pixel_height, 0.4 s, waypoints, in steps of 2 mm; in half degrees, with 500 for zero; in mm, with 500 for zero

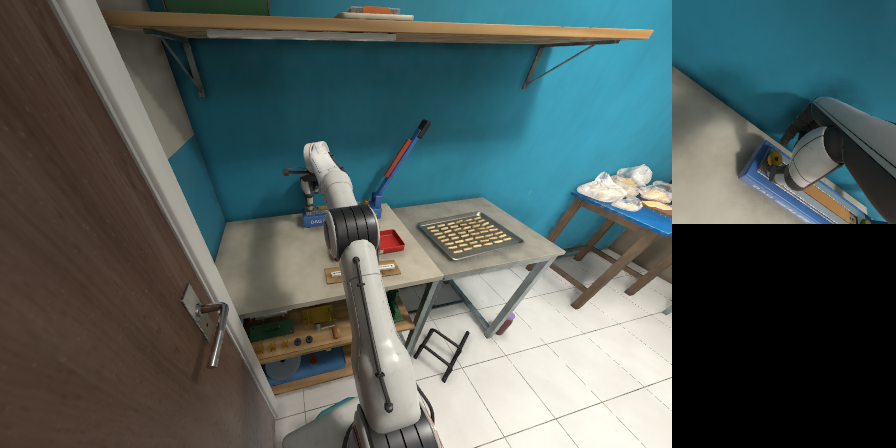R -122 522 880, 0 100 -1, -28 1 96, 29, tips 24 29 178, 22 98 178, 9 61 105, -14 57 94, -31 55 85. Camera 1423, 0 59 81, 100 0 0

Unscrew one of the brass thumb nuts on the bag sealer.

R307203451501500501492t498507499i500499500m500500500r500500500l500500500
